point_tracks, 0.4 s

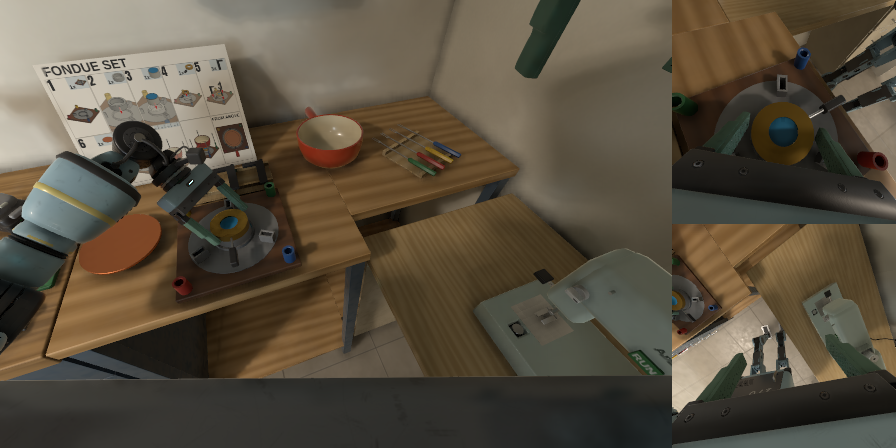R 210 -127 197, 0 63 77, 100 -1 0, 110. L -233 -4 565, 60 65 46, -35 73 -59, 92. Base. Camera 494, 0 -63 -77
0: (858.2, -282.7, 0.105)
1: (526.8, 55.8, 0.197)
2: (697.7, 55.3, 0.198)
10: (179.1, 180.7, 0.510)
11: (211.5, 240.9, 0.532)
12: (241.9, 203.4, 0.598)
base: (0.000, 0.000, 0.000)

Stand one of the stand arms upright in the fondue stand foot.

0: (859.3, -284.1, 0.104)
1: (527.1, 55.3, 0.197)
2: (698.1, 54.9, 0.198)
10: (166.9, 169.8, 0.489)
11: (204.1, 231.6, 0.513)
12: (233.7, 193.4, 0.580)
